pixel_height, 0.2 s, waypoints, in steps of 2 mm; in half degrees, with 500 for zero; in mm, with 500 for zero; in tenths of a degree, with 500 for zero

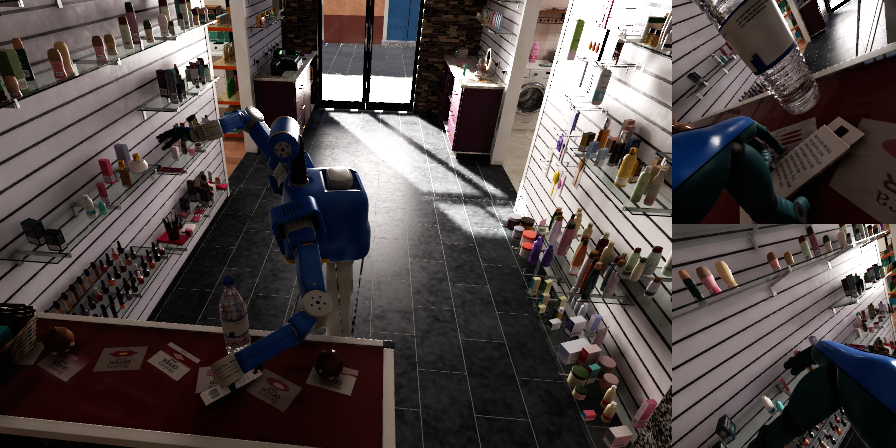R -694 660 1647, -82 37 -43, -47 0 88, 96, tips 15 -12 123, 21 105 124, 4 106 125. L -321 1156 880, 7 100 5, 60 0 -80, 44, tips 15 -7 120, 15 -87 121, 6 -43 74. Base. Camera 2113, 1 53 85, 100 -1 0

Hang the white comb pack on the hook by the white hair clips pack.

R161142726500500500500t500500500i500500500 L229383478500500500497t500497497i500505493m500500500 B500500500
